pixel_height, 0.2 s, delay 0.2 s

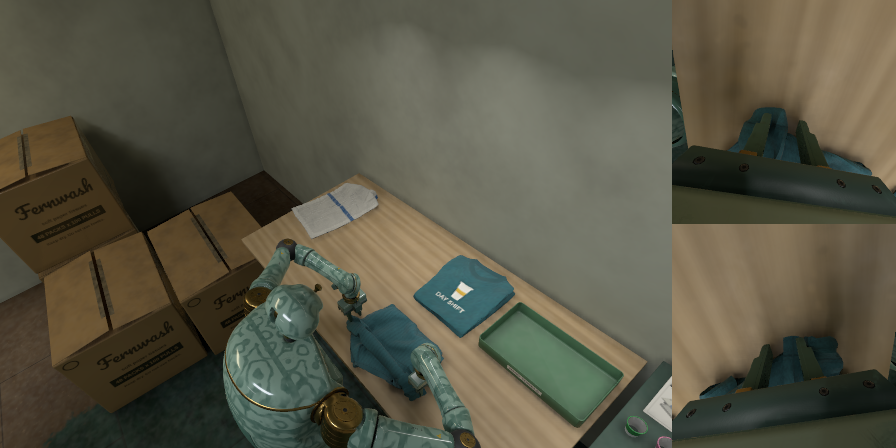R 107 1410 658, -1 100 0, -82 -1 -57, 34. L -127 1401 974, -1 100 0, 82 1 57, 36. Base. Camera 1428, -10 67 74, 99 14 0

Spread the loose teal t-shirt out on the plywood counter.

R424388014 L354315025
